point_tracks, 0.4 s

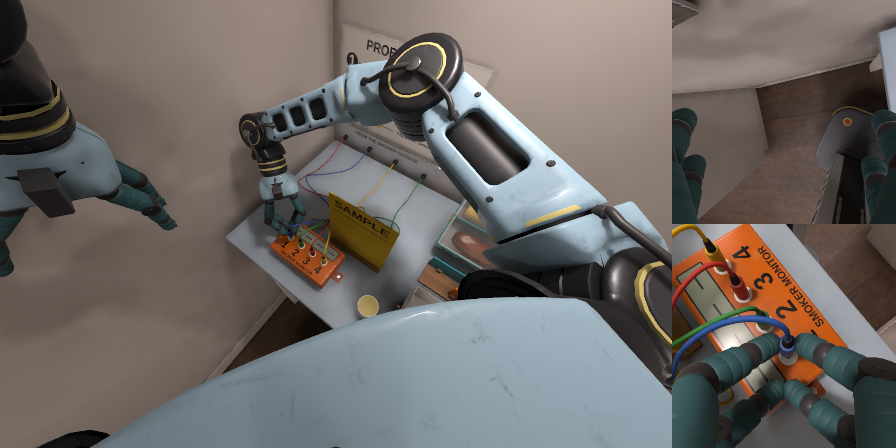R -115 4 551, 14 87 47, -96 24 -16, 7, tips 19 -9 131, 19 14 131, -19 6 130, -19 -6 130. L -273 3 249, -42 53 74, 71 -31 63, 112, tips 19 66 131, 19 -66 131, -19 -66 131, -19 66 131. Base. Head -20 60. Camera 553, 0 -50 -87
0: (275.4, 177.7, 0.495)
1: (293.9, 223.5, 0.553)
2: (282.9, 226.2, 0.549)
3: (0.019, -0.009, 0.131)
4: (0.019, 0.014, 0.131)
5: (-0.019, 0.006, 0.130)
6: (-0.019, -0.006, 0.130)
10: (24.8, 139.9, 0.161)
11: (161.0, 209.9, 0.291)
12: (-9.4, 248.8, 0.208)
13: (0.019, 0.066, 0.131)
14: (0.019, -0.066, 0.131)
15: (-0.019, -0.066, 0.131)
16: (-0.019, 0.066, 0.131)
base: (0.000, 0.000, 0.000)
head: (-0.351, 1.043)

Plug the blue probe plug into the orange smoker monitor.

0: (275.4, 180.7, 0.503)
1: (292.8, 225.8, 0.560)
2: (284.8, 227.8, 0.557)
3: (0.019, -0.004, 0.129)
4: (0.020, 0.006, 0.128)
5: (-0.019, 0.001, 0.128)
6: (-0.019, -0.001, 0.128)
10: (24.9, 139.9, 0.161)
11: (160.9, 209.9, 0.291)
12: (-9.5, 248.8, 0.208)
